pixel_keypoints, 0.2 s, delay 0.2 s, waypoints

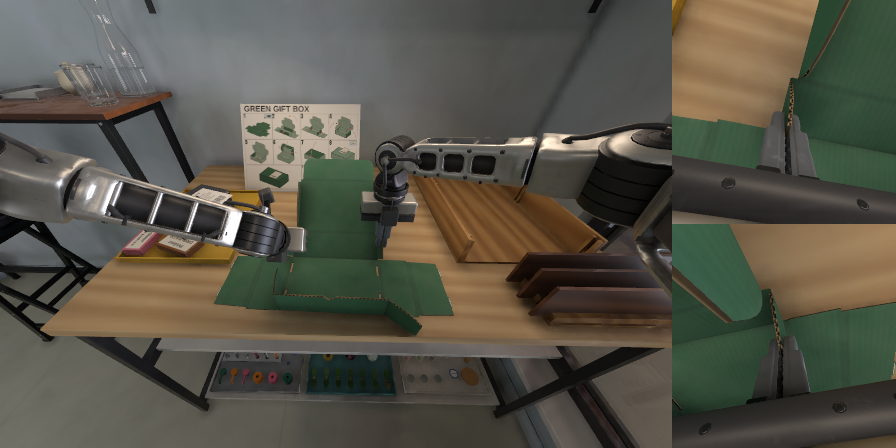R 109 41 537, -1 81 59, 100 3 -3, 2. L -113 46 549, 4 15 99, 100 3 -5, 2. Base. Head 0 40. Camera 449, 0 -76 -64

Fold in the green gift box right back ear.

R552460500541524501548524502 L438521500466527499440526502 B500500500 E501500
